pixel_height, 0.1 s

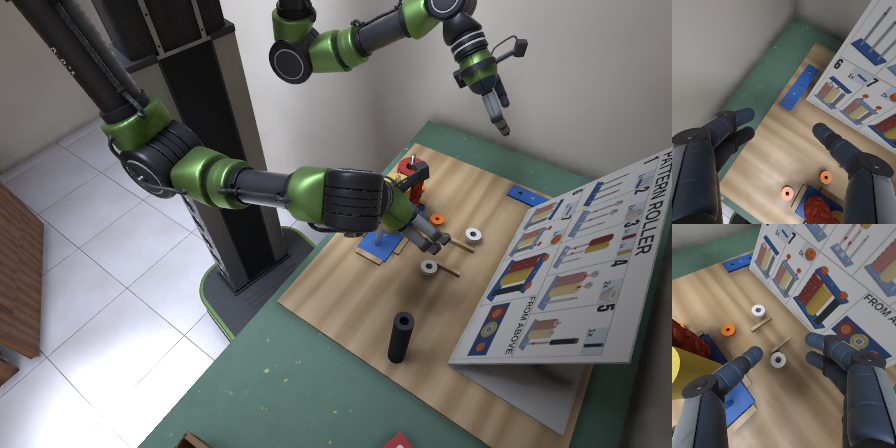R 146 536 411, 70 71 7, 29 -19 -94, 46, tips 0 -32 145, 12 31 146, -12 31 147. L 313 476 646, 57 82 -8, -13 0 -99, 63, tips 0 41 145, 12 -40 146, -12 -40 146. Base. Camera 687, -3 78 62, 100 4 0

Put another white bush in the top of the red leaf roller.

R426237128500500500501t500500500i500499500m500500500 L500115211t500500500i500499500m500499500 B500500500
